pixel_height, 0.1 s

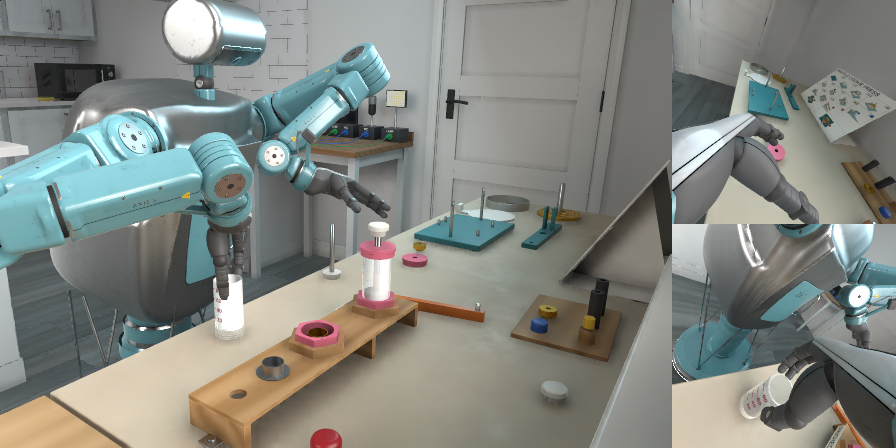R -160 313 782, 0 100 1, -1 -1 100, 53, tips 15 13 124, 24 81 125, 6 81 125. L 74 266 1070, 69 43 -58, -55 -22 -81, 96, tips 15 12 123, 21 -106 124, 4 -106 125. Base. Camera 400, 0 27 96, 100 -2 0

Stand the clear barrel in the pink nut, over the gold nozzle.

R227286078500500500492t500505500i500495500m500495500 L370207135 B500500500
